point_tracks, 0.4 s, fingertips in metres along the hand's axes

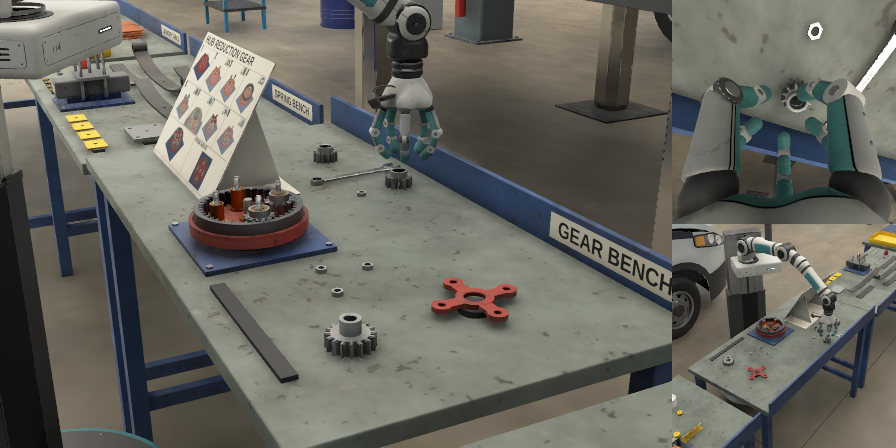R 138 -145 1733, 1 93 36, 13 -36 92, 59, tips 0 -37 146, 36 -12 146, 22 30 146, -22 31 147, -36 -12 147. Base. Camera 584, -2 -93 -37
0: (405.9, 89.5, 1.690)
1: (403.9, 155.2, 1.697)
2: (406.0, 143.9, 1.770)
3 thumb: (0.000, -0.037, 0.146)
4 index: (0.036, -0.012, 0.146)
5 middle: (0.022, 0.030, 0.146)
6 ring: (-0.022, 0.031, 0.147)
7 little: (-0.036, -0.012, 0.147)
base: (0.000, 0.000, 0.000)

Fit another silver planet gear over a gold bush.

0: (405.7, 89.3, 1.689)
1: (403.7, 155.1, 1.696)
2: (405.9, 143.7, 1.769)
3 thumb: (0.000, -0.038, 0.146)
5 middle: (0.022, 0.030, 0.147)
base: (-0.010, 0.015, -0.001)
